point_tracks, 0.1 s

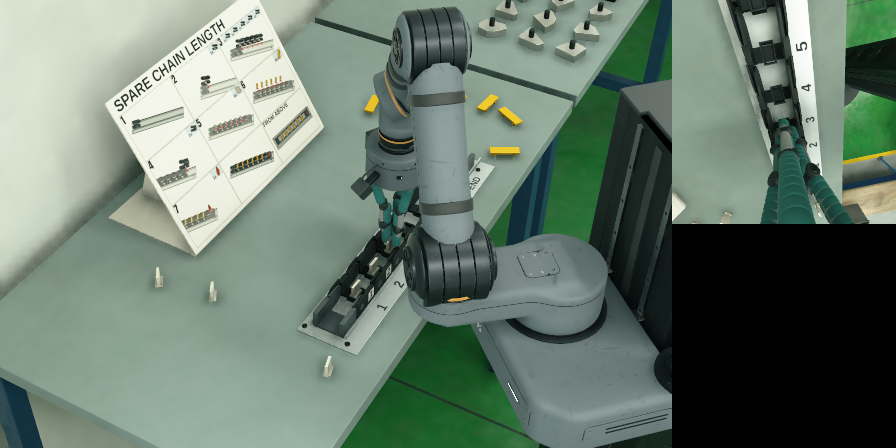R 96 19 1825, -1 74 67, 100 -1 2, 6. Base. Camera 1272, 0 -74 -67
0: (394.9, 179.8, 1.744)
1: (384.2, 234.4, 1.825)
2: (399.3, 234.2, 1.825)
base: (0.000, 0.000, 0.000)

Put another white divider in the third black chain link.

0: (394.8, 182.8, 1.748)
1: (385.8, 237.4, 1.828)
2: (397.6, 237.2, 1.829)
